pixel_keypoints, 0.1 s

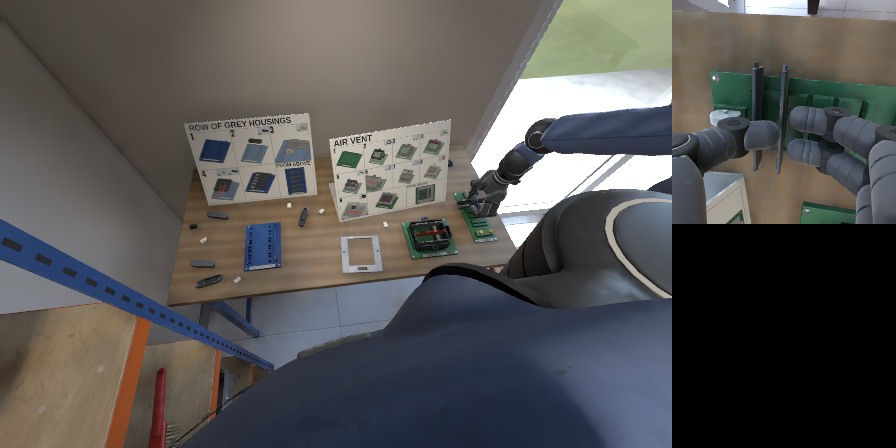R 516 -70 1032, -2 41 91, 13 90 -41, 7, tips 0 -15 158, 15 14 160, -15 14 160. Camera 1720, -1 -53 -85

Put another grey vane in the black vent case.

R654445500636468498637473502t500505500i500495500m500496500
